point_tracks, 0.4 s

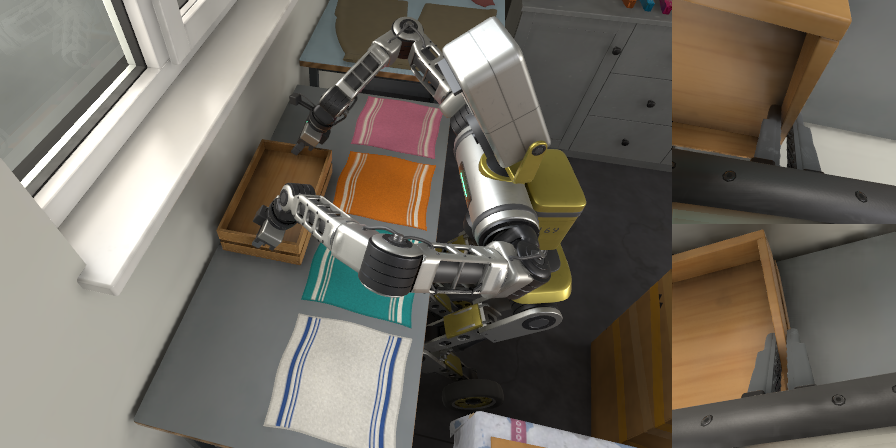R -111 -214 1263, -52 43 74, 23 -76 60, 8. L -185 38 1065, -51 43 74, -23 76 -60, 8. Base. Camera 931, 0 -62 -78
0: (316.5, 122.4, 1.175)
1: (294.4, 150.9, 1.255)
2: (297.2, 144.4, 1.272)
10: (278.8, 216.7, 0.976)
11: (255.8, 243.6, 1.057)
12: (259.7, 234.5, 1.074)
base: (0.000, 0.000, 0.000)

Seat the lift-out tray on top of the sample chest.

0: (317.0, 123.6, 1.179)
1: (295.4, 151.0, 1.261)
2: (297.4, 146.4, 1.273)
10: (279.5, 217.6, 0.980)
11: (256.6, 243.0, 1.062)
12: (259.5, 236.5, 1.075)
